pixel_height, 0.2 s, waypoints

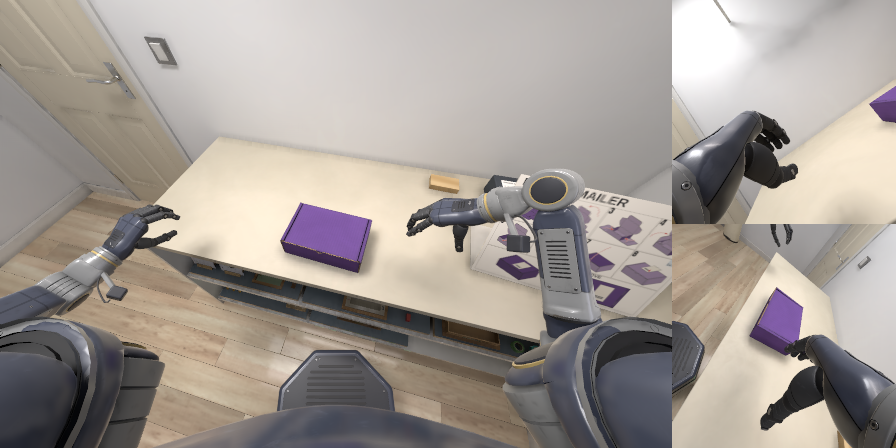R 242 467 292, 1 100 0, -91 0 42, 96, tips 15 -12 123, 21 106 124, 4 106 125, -12 107 122, -28 104 102. L -448 498 358, 32 64 69, -27 77 -58, 32, tips 15 -23 125, 21 -70 125, 4 -71 125, -12 -71 122, -28 -73 109. Base. Head 0 54. Camera 650, 0 81 59, 100 0 0

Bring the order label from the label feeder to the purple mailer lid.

R433238184t500500501i500499500m500500501r500501500l500500500 L171224152500500500501t500500500i500500500m500499500r500499500l500500500 B502497490 E500499
